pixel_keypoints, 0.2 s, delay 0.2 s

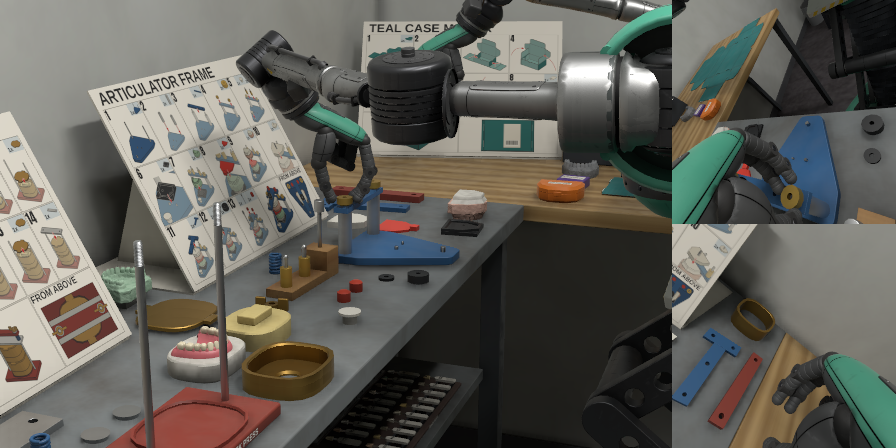R 172 -212 1894, 1 96 28, -92 -10 37, 30, tips 15 24 124, 24 69 125, 6 70 125, -10 40 66, -22 39 59. L 11 -43 1565, 2 96 27, -96 9 -28, 21, tips 14 -29 124, 24 -66 125, 6 -64 125, -10 -43 56, -22 -42 51. Base. Camera 479, -1 -96 -27

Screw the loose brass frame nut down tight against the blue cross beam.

R599211500613316499583314500t500500500i500500500m500501500r500500499l500500500 L506330500498459491515448509t501504500i500497500m500495500r500502508l500502506
